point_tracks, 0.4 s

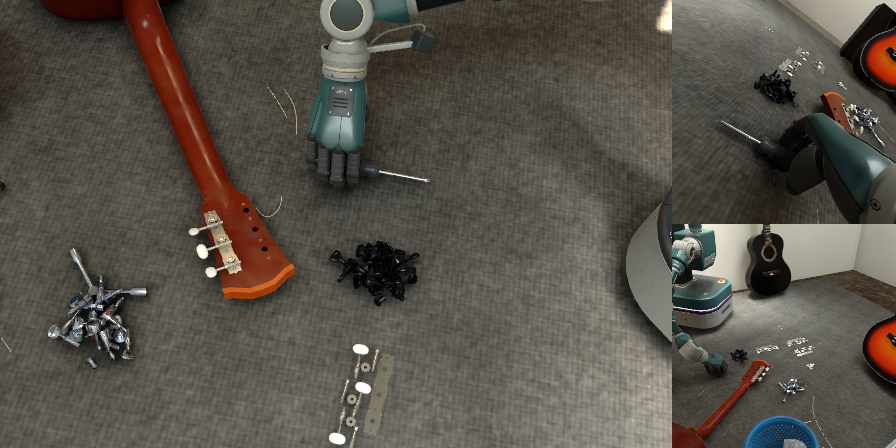R 22 -89 1165, 5 50 87, -17 86 -48, 41, tips 15 19 124, 21 75 126, 4 75 125, -13 76 122, -28 78 110. Camera 1004, 8 -46 -88
0: (347.9, 109.3, 1.061)
1: (354.0, 143.7, 1.180)
2: (347.2, 178.7, 1.150)
3: (0.015, 0.019, 0.124)
4: (0.021, 0.075, 0.126)
5: (0.004, 0.075, 0.125)
6: (-0.013, 0.076, 0.122)
7: (-0.028, 0.078, 0.110)

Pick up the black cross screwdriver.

0: (347.5, 112.4, 1.068)
1: (353.6, 146.3, 1.187)
2: (346.8, 181.0, 1.157)
